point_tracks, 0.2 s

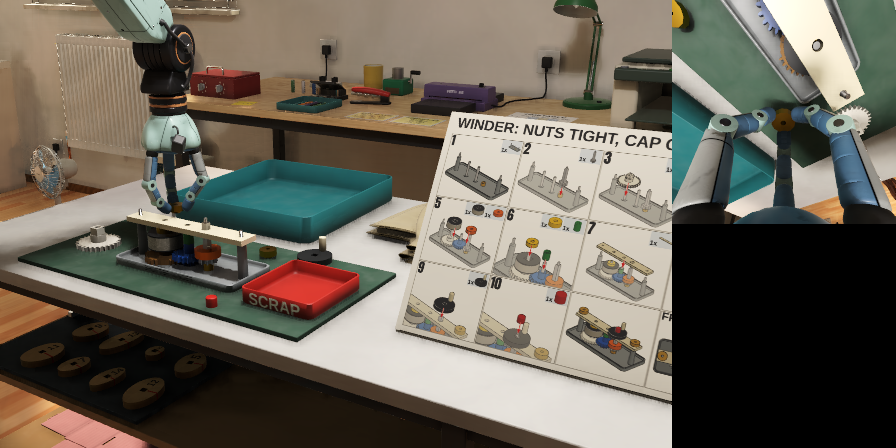R -266 -36 1332, 1 96 30, -98 -5 18, 22, tips 0 -19 146, 16 9 146, -16 9 146. Base. Camera 460, -1 -95 -31
0: (169.0, 129.7, 1.297)
1: (186.0, 202.0, 1.329)
2: (162.2, 200.9, 1.336)
3: (0.000, -0.019, 0.146)
4: (0.016, 0.009, 0.146)
5: (-0.016, 0.009, 0.146)
base: (0.000, 0.000, 0.000)

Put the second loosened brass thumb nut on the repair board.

0: (181.1, 142.6, 1.320)
1: (191.8, 213.8, 1.349)
2: (180.3, 211.4, 1.364)
3: (0.000, -0.010, 0.142)
4: (0.006, 0.001, 0.140)
5: (-0.006, 0.002, 0.141)
